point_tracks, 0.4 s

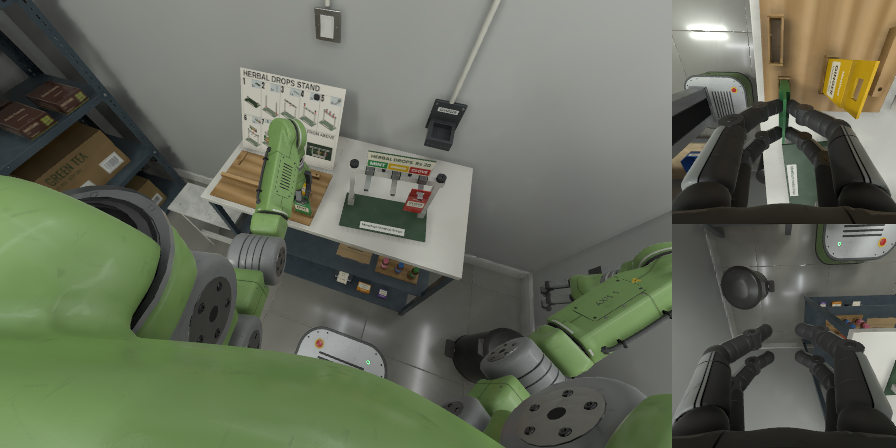R 559 200 624, 0 49 87, -94 -29 16, 25, tips 18 -20 147, 18 20 147, -18 21 147, -18 -20 146. L -118 -92 824, 0 49 87, 33 -82 46, 0, tips 18 8 147, 18 -8 147, -18 -8 147, -18 7 147. Base. Head 19 61. Camera 793, 0 -49 -87
0: (601.2, 290.3, 0.520)
1: (566.4, 305.3, 0.621)
2: (547.2, 299.3, 0.628)
3: (0.018, -0.020, 0.147)
4: (0.018, 0.020, 0.147)
5: (-0.018, 0.021, 0.147)
6: (-0.018, -0.020, 0.146)
10: (294.3, 171.2, 0.719)
11: (300.8, 193.0, 0.828)
12: (298.4, 197.7, 0.819)
13: (0.018, 0.008, 0.147)
14: (0.018, -0.008, 0.147)
15: (-0.018, -0.008, 0.147)
16: (-0.018, 0.007, 0.147)
base: (0.000, 0.000, 0.000)
head: (0.334, 1.061)

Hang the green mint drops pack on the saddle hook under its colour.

0: (601.2, 290.2, 0.520)
1: (566.5, 305.3, 0.621)
2: (547.1, 299.2, 0.628)
3: (0.018, -0.020, 0.146)
4: (0.018, 0.021, 0.147)
6: (-0.018, -0.020, 0.147)
10: (293.9, 170.2, 0.715)
11: (300.5, 192.3, 0.824)
12: (298.0, 196.9, 0.815)
13: (0.018, -0.001, 0.143)
14: (0.018, 0.005, 0.141)
15: (-0.018, 0.007, 0.140)
16: (-0.018, -0.007, 0.140)
